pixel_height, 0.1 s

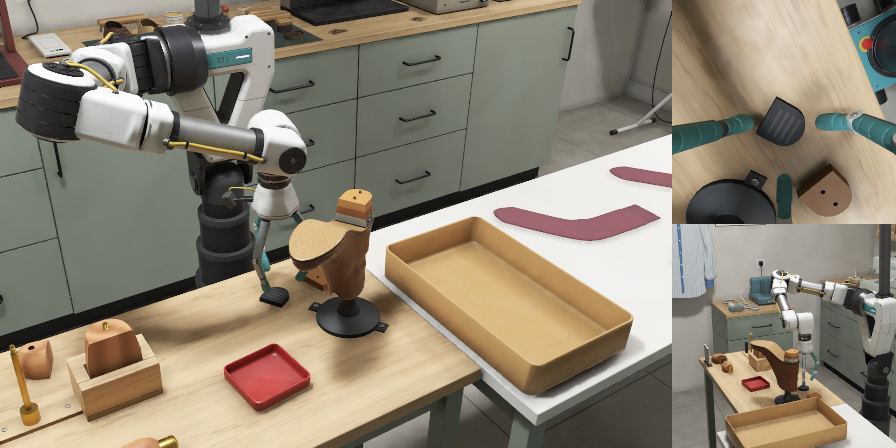R -100 811 1165, 0 100 0, 43 0 90, 67, tips 0 -39 199, 34 20 199, -35 20 199. Camera 862, 1 51 86, 100 -1 0

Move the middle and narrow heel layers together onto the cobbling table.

R285244118500500500501t500500500i500500500m500499501
